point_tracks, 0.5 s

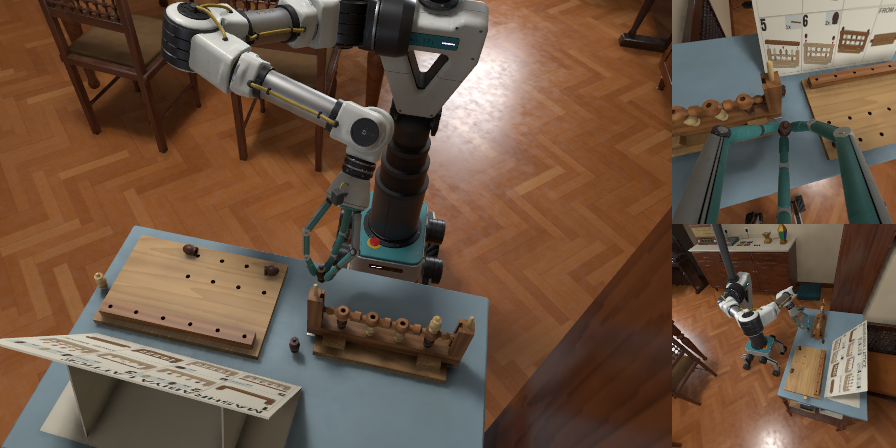R -25 94 1018, -31 91 27, -63 -41 66, 16, tips 0 -15 199, 13 8 199, -11 6 198. Base. Camera 1758, 5 -63 -77
0: (341.2, 214.8, 0.986)
1: (327.7, 275.4, 1.007)
2: (316.6, 266.9, 1.030)
3: (0.000, -0.015, 0.199)
4: (0.013, 0.008, 0.199)
5: (-0.011, 0.006, 0.198)
base: (0.000, 0.000, 0.000)

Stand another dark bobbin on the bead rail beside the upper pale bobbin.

0: (380.6, 227.9, 0.895)
1: (376.4, 294.5, 0.920)
2: (366.1, 291.1, 0.929)
3: (0.000, -0.006, 0.196)
4: (0.001, -0.002, 0.194)
5: (0.000, 0.001, 0.194)
